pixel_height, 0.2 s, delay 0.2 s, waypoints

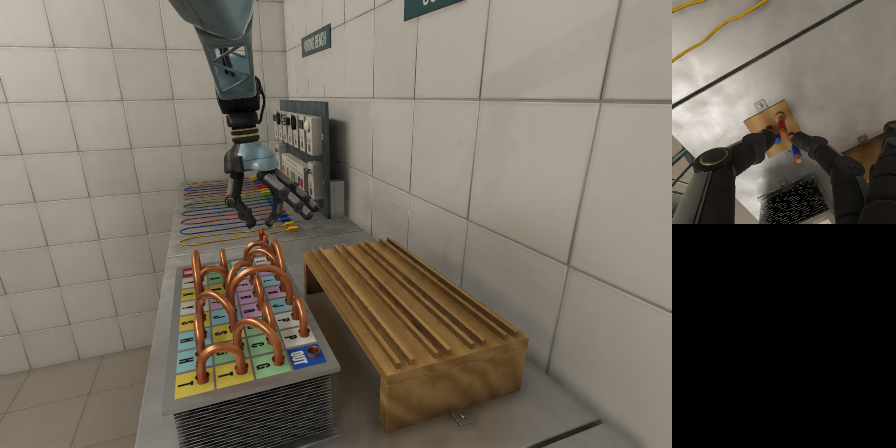R -181 270 840, 9 100 -2, 98 -9 -19, 22, tips 0 -24 176, 30 124 157, 0 21 178, -30 125 157. Camera 382, -1 32 95, 100 2 0

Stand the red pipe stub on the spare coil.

R260224094500500500500t500499500i500500500m500500500r500500500
